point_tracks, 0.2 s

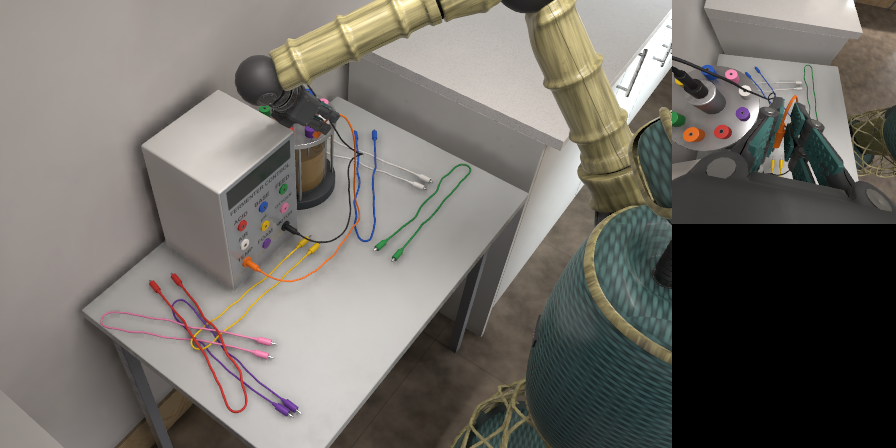R -24 -213 1438, 47 16 87, 64 62 -45, 12. Base. Camera 1283, 2 -65 -76
0: (292.1, 99.2, 1.333)
1: (318.1, 113.1, 1.445)
2: (328.1, 121.9, 1.430)
base: (0.000, 0.000, 0.000)

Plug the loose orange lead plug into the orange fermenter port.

0: (293.5, 98.6, 1.328)
1: (311.6, 102.4, 1.444)
2: (320.0, 106.2, 1.439)
